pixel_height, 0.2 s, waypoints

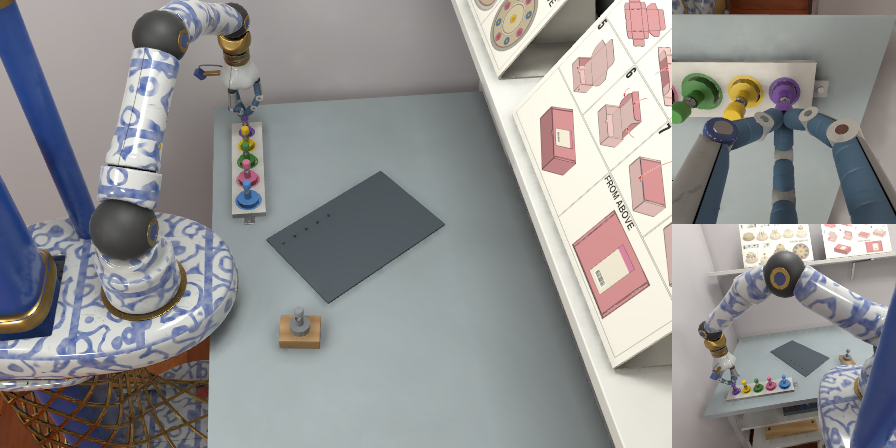R -223 1133 1337, 0 100 0, 41 0 91, 2, tips 0 -9 146, 7 4 146, -8 4 147. Base. Camera 1220, 0 76 65, 100 0 0

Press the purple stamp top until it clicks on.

R243112079500500500498t500504500i496498500m500500499 B500500500
